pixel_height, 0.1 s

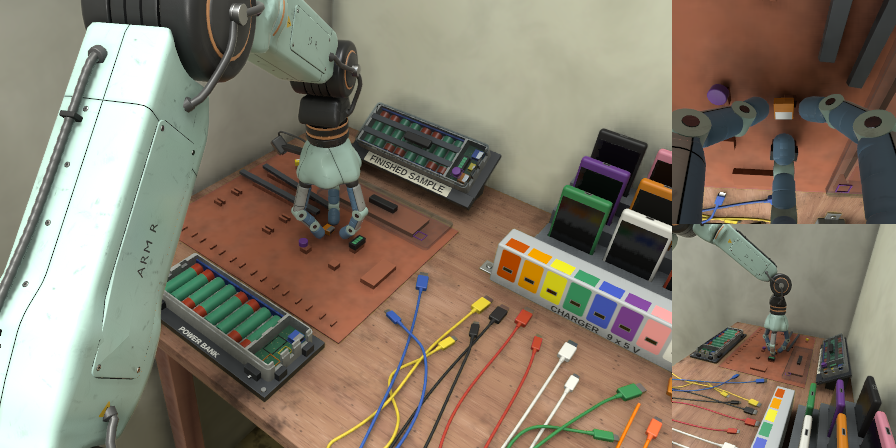R 16 586 737, 8 100 -5, 90 -5 44, 27, tips 0 -22 147, 19 11 147, -19 11 147. Camera 608, 2 62 78, 100 -4 0

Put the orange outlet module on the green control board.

R331225023500500500498t500502500i498499500m502499500
